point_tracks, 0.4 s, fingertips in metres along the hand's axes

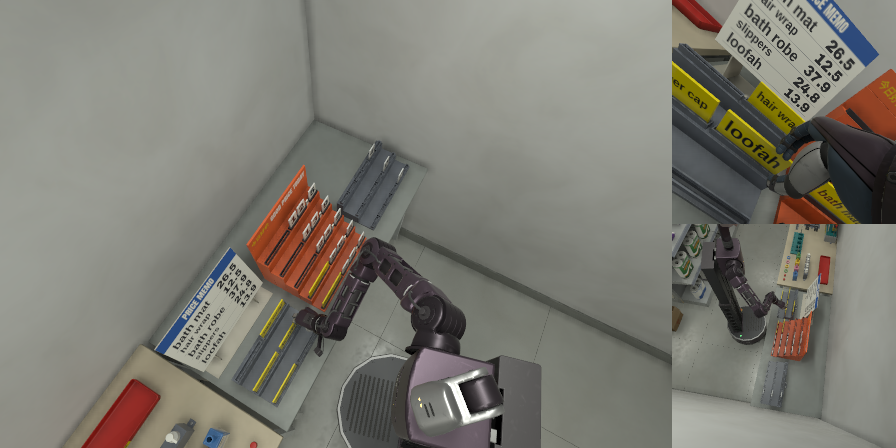R -112 350 1324, -10 40 91, -86 -49 13, 26, tips 12 20 105, 20 59 105, 6 59 105, -9 34 55, -18 33 49. Base. Camera 1483, -1 -45 -90
0: (303.5, 318.0, 1.215)
1: (308.5, 327.5, 1.321)
2: (297.1, 320.5, 1.327)
3 thumb: (0.012, 0.020, 0.105)
4 index: (0.020, 0.059, 0.105)
5 middle: (0.006, 0.059, 0.105)
6 ring: (-0.009, 0.034, 0.055)
7 little: (-0.018, 0.033, 0.049)
base: (0.000, 0.000, 0.000)

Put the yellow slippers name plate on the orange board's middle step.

0: (293.6, 351.0, 1.187)
1: (299.0, 357.4, 1.295)
2: (287.3, 350.2, 1.300)
7 little: (-0.018, 0.033, 0.050)
